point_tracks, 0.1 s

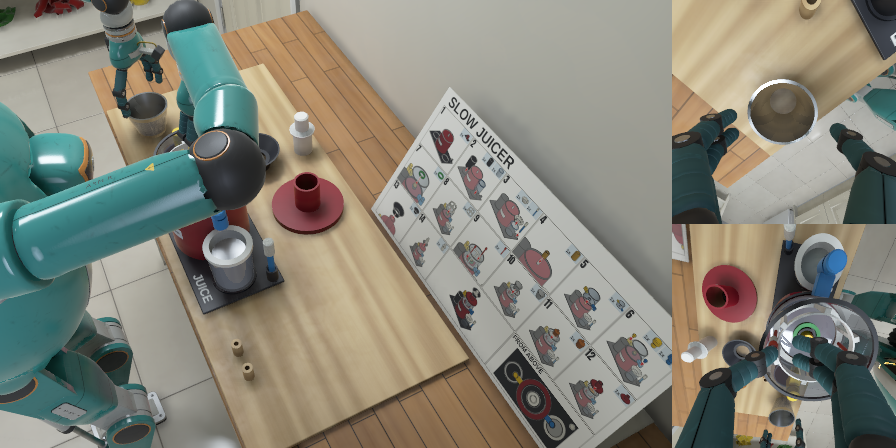R -209 -140 1105, 1 62 78, -75 52 -40, 15, tips 0 -15 144, 12 17 146, -12 17 146. L -422 -283 1381, 1 63 78, -32 74 -59, 103, tips 0 61 146, 12 -59 147, -12 -59 147. Base. Camera 1007, 0 -63 -78
0: (201.4, 86.9, 1.011)
1: (221.9, 137.0, 1.112)
2: (205.2, 146.5, 1.098)
3: (0.000, -0.015, 0.144)
4: (0.012, 0.017, 0.146)
5: (-0.012, 0.017, 0.146)
10: (124.6, 44.8, 1.288)
11: (124.5, 109.9, 1.344)
12: (153.0, 74.7, 1.417)
13: (0.000, 0.061, 0.146)
14: (0.012, -0.059, 0.147)
15: (-0.012, -0.059, 0.147)
base: (0.000, 0.000, 0.000)

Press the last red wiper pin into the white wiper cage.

0: (201.0, 82.4, 1.003)
1: (223.1, 132.9, 1.105)
2: (201.8, 144.6, 1.087)
3: (0.000, -0.023, 0.148)
4: (0.012, 0.018, 0.146)
5: (-0.012, 0.018, 0.146)
10: (126.5, 47.5, 1.293)
11: (127.8, 110.7, 1.353)
12: (153.4, 77.9, 1.420)
13: (0.000, 0.055, 0.146)
14: (0.012, -0.056, 0.147)
15: (-0.012, -0.056, 0.147)
